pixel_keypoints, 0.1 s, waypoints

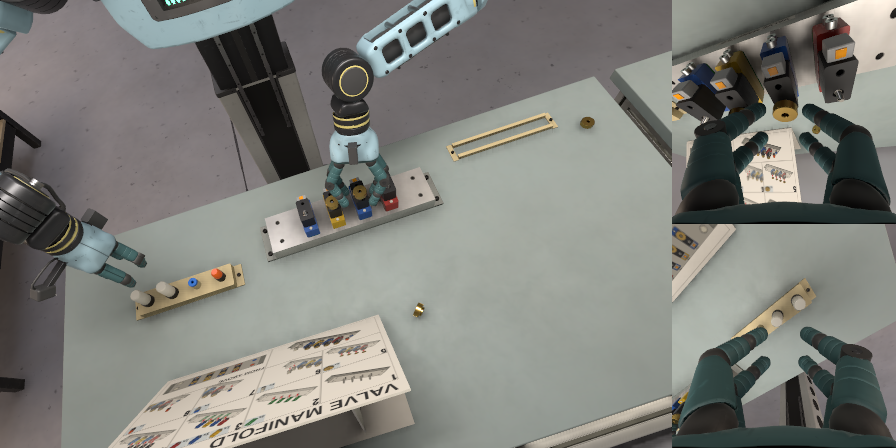R -368 76 684, 14 43 89, -93 -26 27, 33, tips 18 -24 131, 19 25 131, -19 25 131, -19 -24 131. L 43 -56 739, 12 78 62, 99 -5 -12, 37, tips 18 27 131, 19 -27 131, -19 -26 131, -19 26 131. Base. Camera 763, -14 -43 -89

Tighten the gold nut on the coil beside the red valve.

R237524500300571500276557500i500499500m500500500r500500500 L515367501539452500506457500i500500500m500501500r500498500 B499499500
